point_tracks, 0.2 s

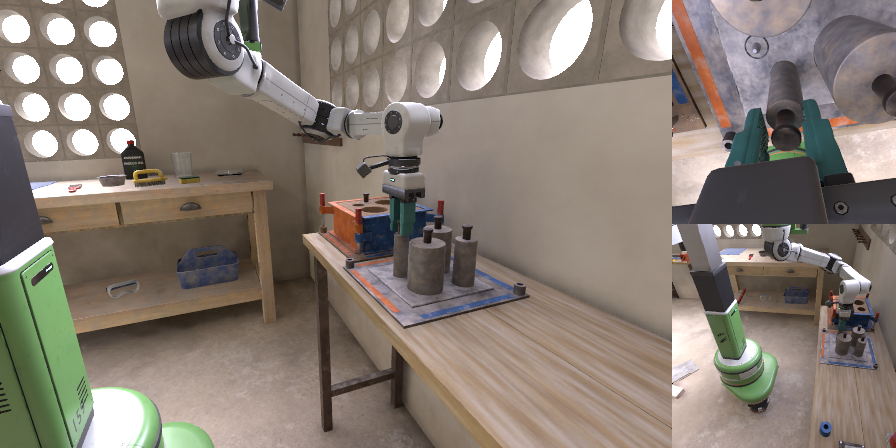R 145 8 745, 3 96 27, 35 25 -90, 30. Base. Camera 335, -3 -96 -27
0: (402.2, 172.1, 0.712)
1: (394.8, 223.6, 0.767)
2: (406.8, 229.5, 0.722)
base: (0.000, 0.000, 0.000)

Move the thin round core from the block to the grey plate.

0: (402.0, 172.0, 0.712)
1: (394.3, 223.4, 0.769)
2: (407.0, 229.6, 0.721)
